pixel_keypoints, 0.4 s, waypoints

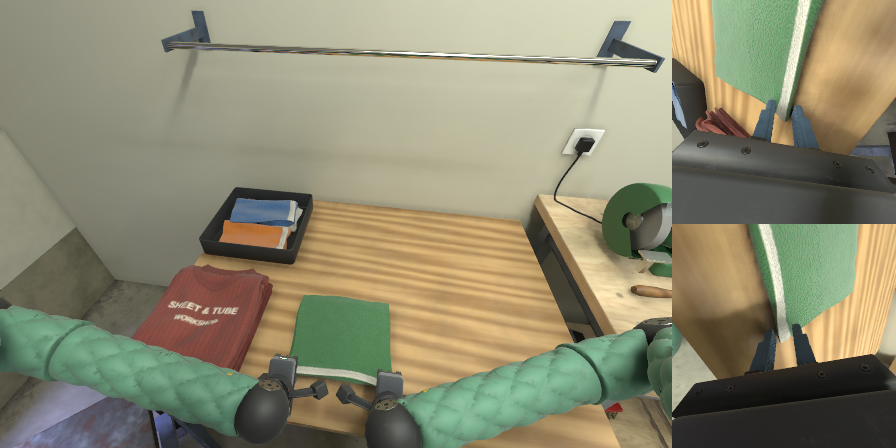R 107 361 679, 9 18 98, 11 -98 17, 24. L -100 339 702, 10 17 98, -11 98 -16, 24. Base. Head 0 41. Camera 1532, 0 -75 -66

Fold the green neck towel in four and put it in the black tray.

R553760471547758466549718477 L440732472452734467456696478 B500500500 E501500
